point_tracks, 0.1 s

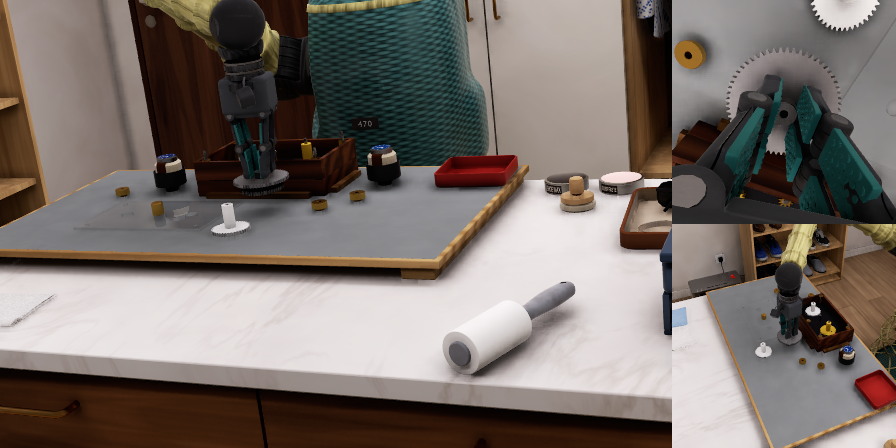R -126 -98 1835, 13 95 29, -96 4 28, 15. Camera 540, -13 -95 -29
0: (246.9, 91.1, 1.799)
1: (267.9, 162.4, 1.830)
2: (247.8, 163.6, 1.839)

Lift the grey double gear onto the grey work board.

0: (249.0, 108.7, 1.804)
1: (265.6, 179.9, 1.836)
2: (254.1, 180.6, 1.841)
